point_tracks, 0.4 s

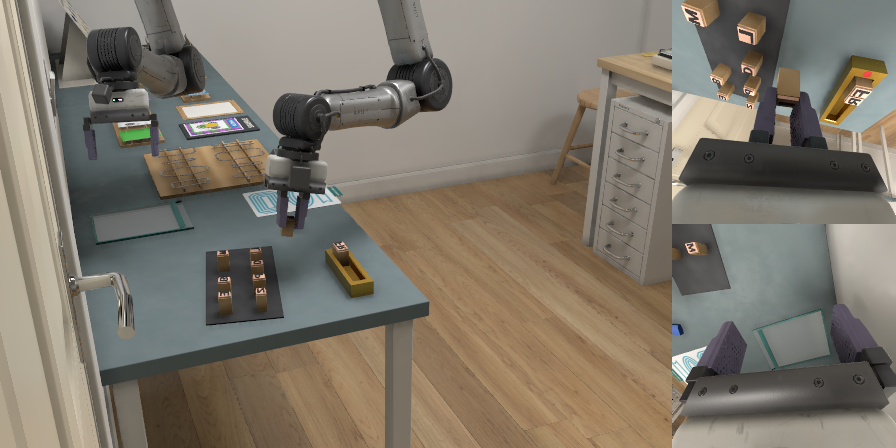R -367 -126 1381, 6 99 12, -98 8 -17, 94. L -76 -7 1334, -12 98 14, 97 8 24, 19. Base. Camera 650, -2 -91 -42
0: (116.7, 80.0, 1.367)
1: (156.6, 148.1, 1.390)
2: (88.9, 152.3, 1.371)
10: (297.6, 147.4, 1.318)
11: (300.9, 219.9, 1.339)
12: (278.0, 217.9, 1.329)
base: (0.000, 0.000, 0.000)

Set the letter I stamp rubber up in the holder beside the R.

0: (116.7, 80.1, 1.367)
1: (156.7, 148.2, 1.390)
2: (88.9, 152.4, 1.371)
10: (332.1, 156.5, 1.303)
11: (347.7, 228.1, 1.321)
12: (328.5, 230.4, 1.312)
